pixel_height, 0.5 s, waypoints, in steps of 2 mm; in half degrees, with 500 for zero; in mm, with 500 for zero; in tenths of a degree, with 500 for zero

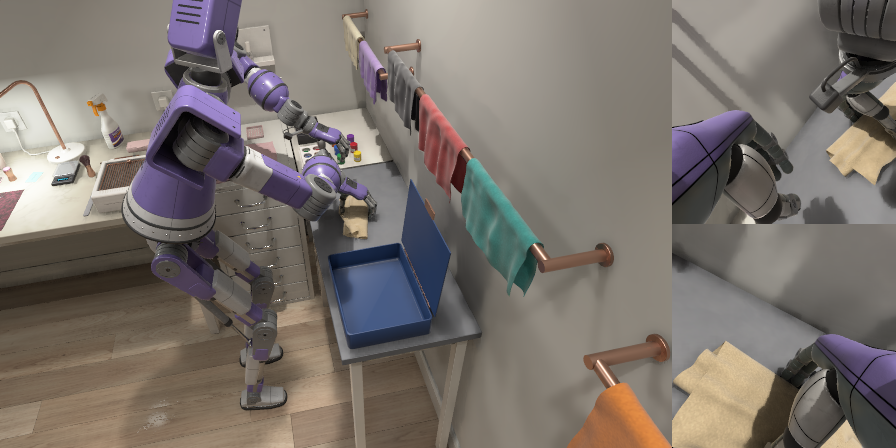R 7 1021 1248, 0 100 0, 99 0 -11, 80, tips 15 -1 124, 21 94 125, 4 94 126, -12 95 121. L -54 915 1408, 26 97 4, -93 24 27, 23, tips 15 -28 124, 21 -66 125, 4 -66 125, -13 -67 122. Base. Camera 1757, -4 65 76, 100 6 0

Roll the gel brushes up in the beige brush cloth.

R356209367500500500474t500513500i500484500m500487500r500486500 L336157421500500500501t500501500i500500500m500500500r500500500 B500500500
